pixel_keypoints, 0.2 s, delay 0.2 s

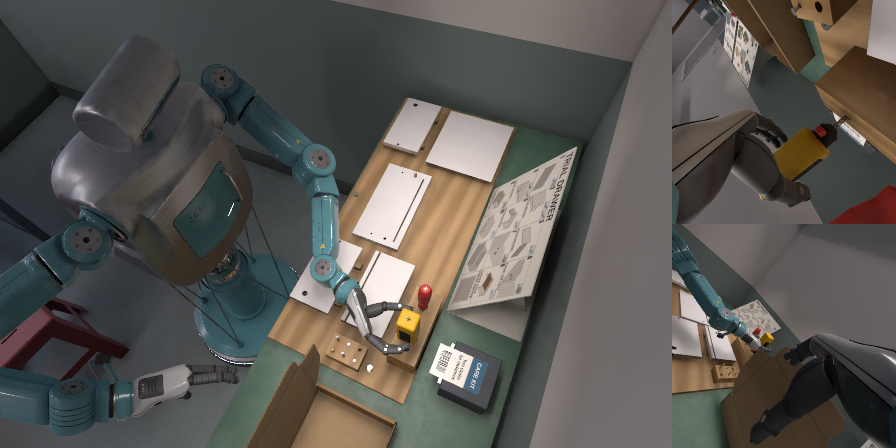R -240 303 863, 51 36 78, 83 -45 -33, 96, tips 15 -12 123, 21 106 124, 4 106 125. L 152 228 1006, 98 10 -19, 18 -85 49, 70, tips 15 -4 124, 21 -89 126, 4 -89 125. Base. Camera 1172, -11 -51 -85

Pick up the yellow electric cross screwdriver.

R321729500t500500500i500500500m500500500 L537647489594627491589691487t500500500i500500500 B500500500
